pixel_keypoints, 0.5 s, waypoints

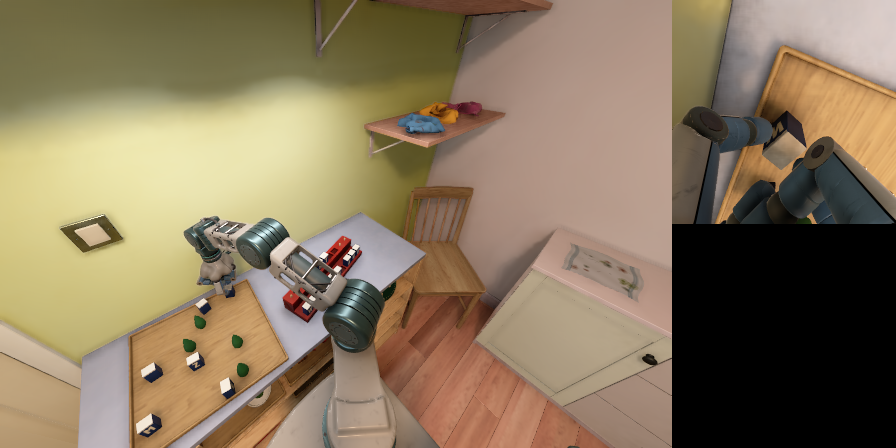R -415 236 852, 0 79 62, 23 60 -77, 32, tips 0 -27 158, -23 0 98, 0 24 158, -21 0 125. Base. Camera 1575, 0 -78 -62

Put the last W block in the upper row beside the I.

R382562507392587502391600512t500505500i500500500m500497500r500500500 B500500500
